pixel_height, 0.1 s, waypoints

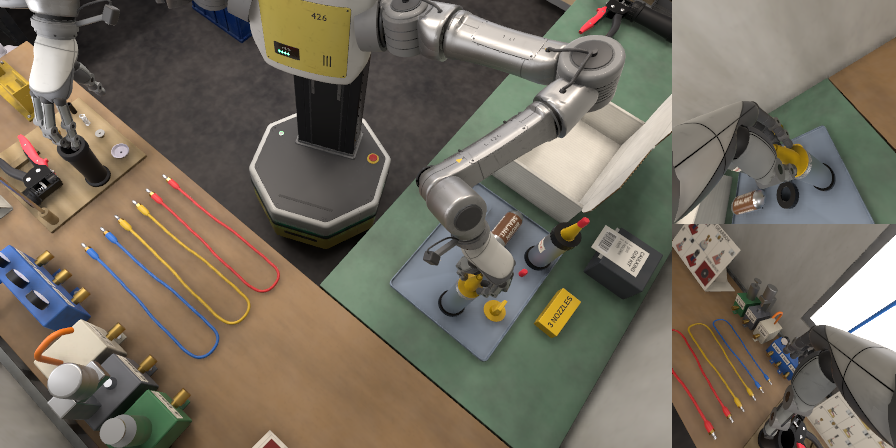R -440 699 525, 0 100 0, -29 0 -96, 104, tips 9 -10 133, 25 112 135, 7 113 135, -11 113 131. L 307 872 265, 1 100 1, -86 0 51, 24, tips 15 -28 134, 26 -68 135, 6 -69 135, -11 -47 60. Base. Camera 1057, 3 91 41, 100 -3 0

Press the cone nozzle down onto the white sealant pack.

R086115358500500500500 L478277211499500500517t499508500i500489500m500489500r500503507 B500500500
